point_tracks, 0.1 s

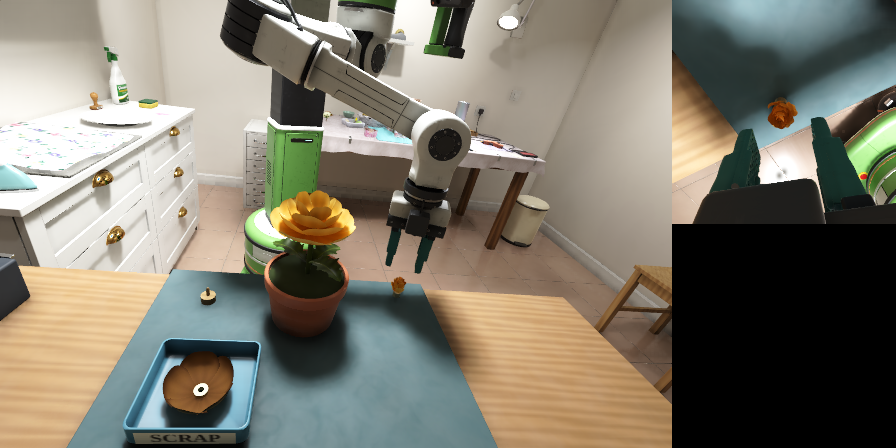R 125 67 587, -14 87 48, -96 -23 15, 42. Camera 410, 14 -87 -47
0: (420.6, 200.4, 0.529)
1: (420.4, 263.8, 0.582)
2: (386.6, 255.4, 0.591)

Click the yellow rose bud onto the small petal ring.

0: (418.1, 210.1, 0.539)
1: (418.3, 271.8, 0.591)
2: (385.0, 263.4, 0.600)
